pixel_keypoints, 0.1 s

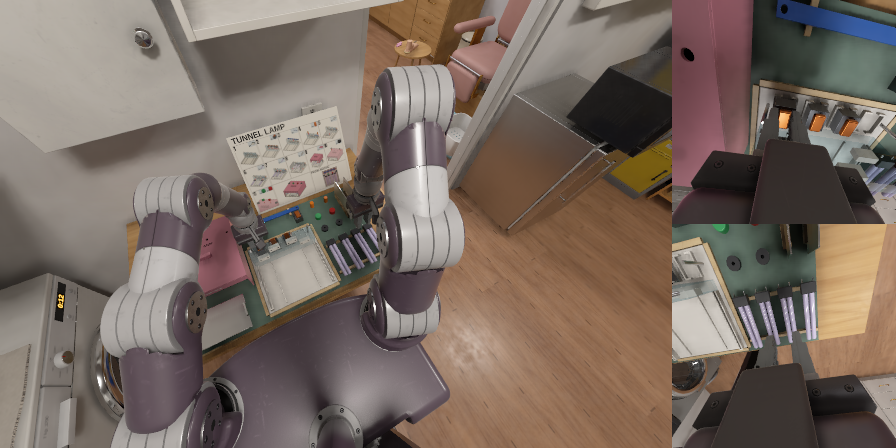R 81 -9 781, 0 55 84, 90 -37 24, 23. L -263 72 854, 0 55 84, 89 -38 24, 17. Base. Camera 829, 0 -54 -84

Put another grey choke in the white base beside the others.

R529457500519498500531490500 L412503506425530503419533507 B500500500
